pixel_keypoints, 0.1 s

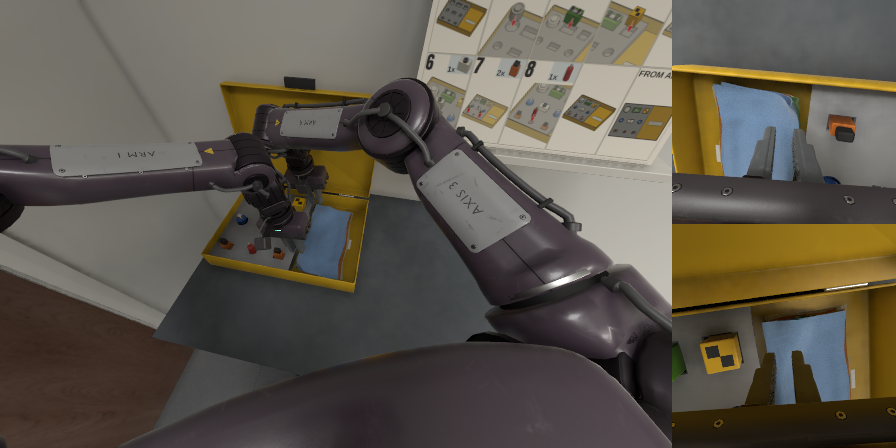R -62 -77 697, 20 54 82, 95 8 -29, 15. L -103 62 589, 18 63 75, -96 -6 28, 16. Base. Head -15 52. Camera 599, 0 -61 -79

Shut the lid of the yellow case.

R467415482474458484485459484 L444485476453531480465533480 B500500500 E501500
